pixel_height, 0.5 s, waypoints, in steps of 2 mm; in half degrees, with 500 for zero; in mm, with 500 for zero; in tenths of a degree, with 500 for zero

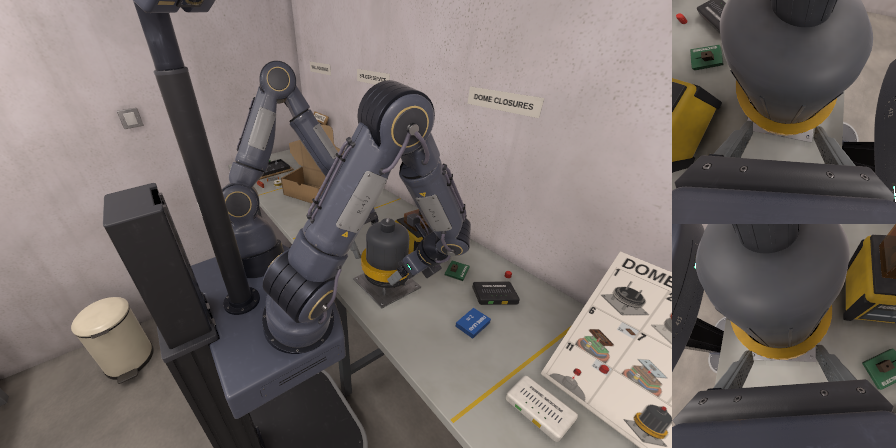R 149 595 669, -32 83 45, 80 -1 59, 89. L 63 596 784, 34 83 -45, -80 0 -60, 87. Base. Camera 1548, -4 54 84, 100 7 0

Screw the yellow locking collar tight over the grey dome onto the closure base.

R402273471502499502497 L371251471498501499498 B500500500
